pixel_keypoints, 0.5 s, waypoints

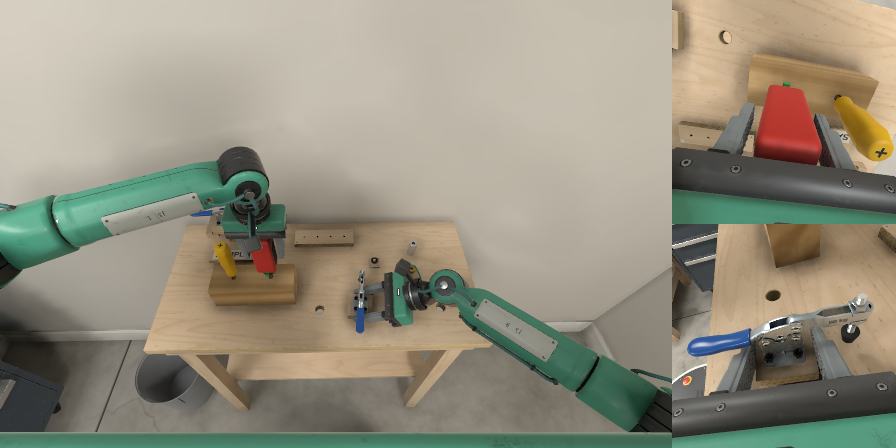R 54 189 770, -86 27 43, 8 -76 64, 56. L -149 58 686, 0 65 76, -100 1 -2, 60. Base. Head 0 50. Camera 730, 0 -64 -77

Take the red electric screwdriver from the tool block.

R572607501522639505523601496 L417482499415540500440540499 B499499500
